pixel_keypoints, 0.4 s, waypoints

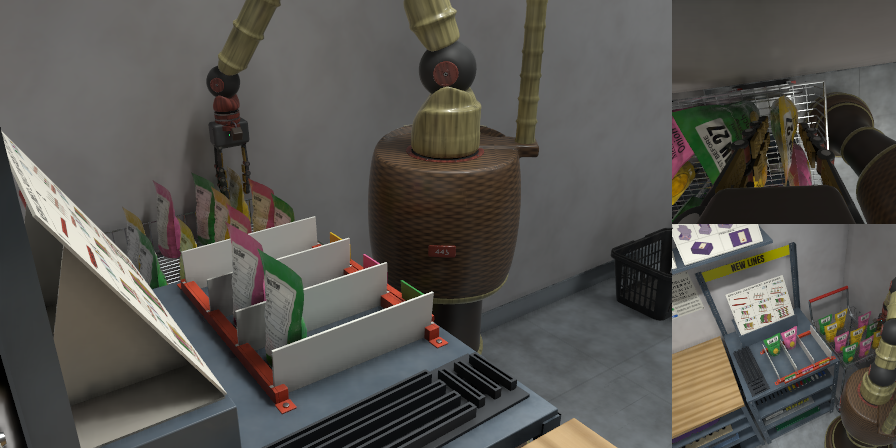R -265 -96 1666, 4 92 40, 90 -21 39, 45. Base. Camera 600, -3 -92 -40

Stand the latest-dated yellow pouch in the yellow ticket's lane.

R396400509392467511409462507 B500500500
